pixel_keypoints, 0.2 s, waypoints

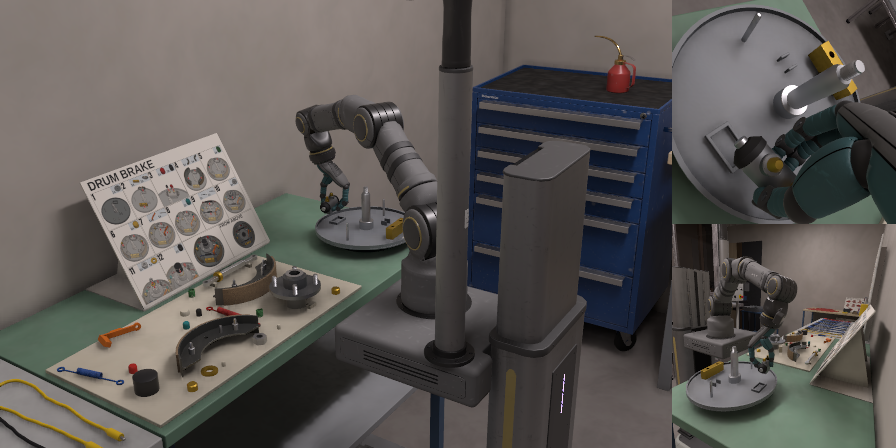R -16 -52 2047, -30 83 47, 88 43 -20, 19, tips 13 24 105, 20 56 105, 5 56 105. Base. Camera 1689, -3 -92 -38

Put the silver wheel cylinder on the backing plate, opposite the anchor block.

R513409512496466515503472515t501511497i499495499m500493498 B500500500
